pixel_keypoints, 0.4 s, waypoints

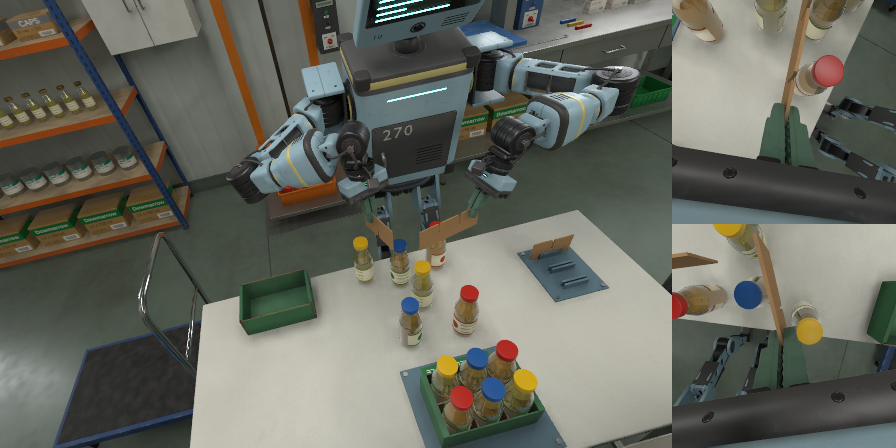R 90 -19 911, 25 79 56, -85 46 -28, 2. L 349 -31 926, -25 81 53, -41 -58 71, 2. Base. Camera 878, -15 -72 -68

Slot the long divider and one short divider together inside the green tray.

R524426500537486499532489501 L627404504606466499610470505 B500499500
